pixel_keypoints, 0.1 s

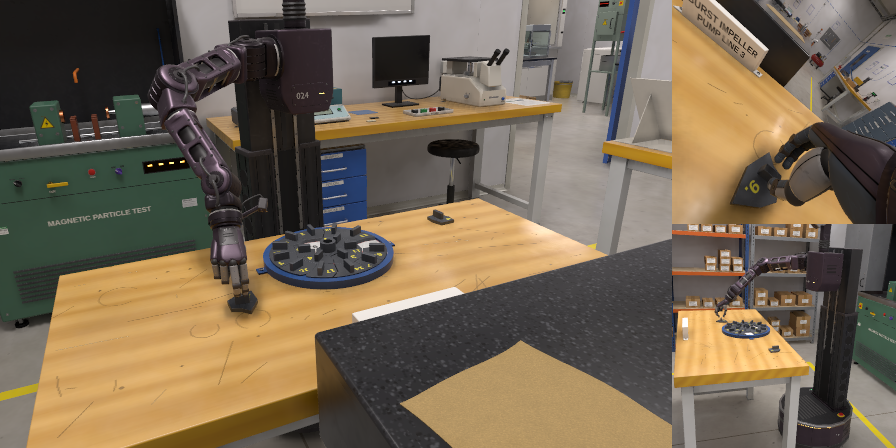R -183 121 955, 2 93 36, 25 34 -91, 18, tips 13 25 104, 20 55 105, 5 56 105, -8 34 55, -18 33 50. Base. Camera 497, -3 -93 -36

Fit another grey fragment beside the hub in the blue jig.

R398518506404598503406609509t500502501i500496501m500496500r499500500l500500500 B500500500
